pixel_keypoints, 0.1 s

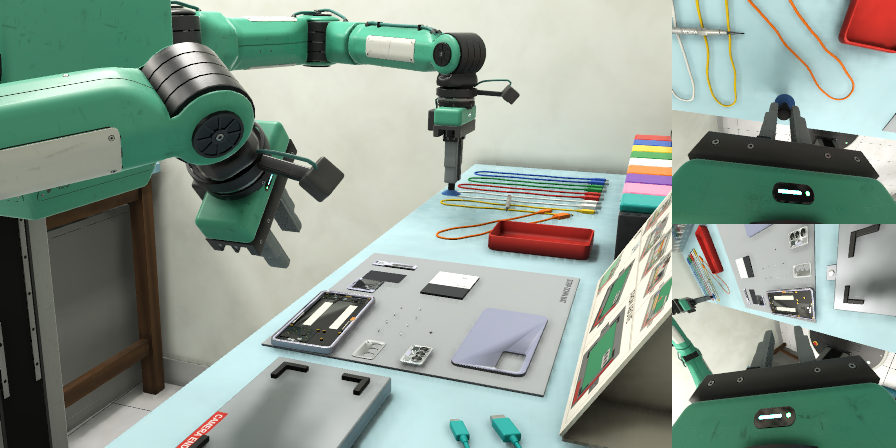R -53 15 730, 25 51 82, -26 86 -45, 30. L 206 -87 1313, -1 97 26, -39 24 -89, 18. Base. Camera 337, 0 -97 -26

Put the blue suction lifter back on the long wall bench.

R402419500453489500438555500 L618336515613438521616434508 B500500500
